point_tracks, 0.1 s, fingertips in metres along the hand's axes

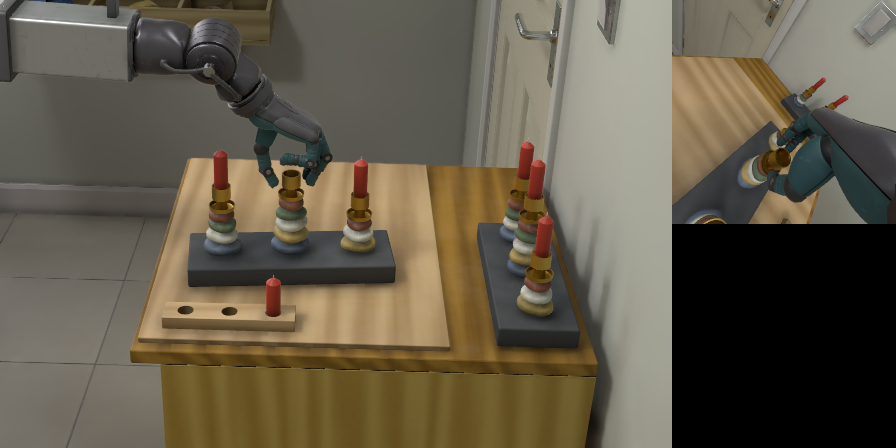R -64 -68 1598, -3 88 47, 96 -11 27, 37, tips 15 22 122, 24 74 123, 6 74 122, -9 31 78, -18 32 70. Base. Camera 1667, 3 -88 -48
0: (291.4, 96.7, 1.541)
1: (271.0, 177.2, 1.591)
2: (309.7, 173.2, 1.606)
3 thumb: (0.015, 0.022, 0.122)
4 index: (0.024, 0.074, 0.123)
5 middle: (0.006, 0.074, 0.122)
6 ring: (-0.009, 0.031, 0.078)
7 little: (-0.018, 0.032, 0.070)
base: (0.000, 0.000, 0.000)

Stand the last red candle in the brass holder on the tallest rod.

0: (291.5, 87.3, 1.534)
1: (271.2, 168.8, 1.582)
2: (310.0, 164.3, 1.599)
3 thumb: (0.014, 0.021, 0.122)
4 index: (0.024, 0.073, 0.123)
7 little: (-0.018, 0.033, 0.071)
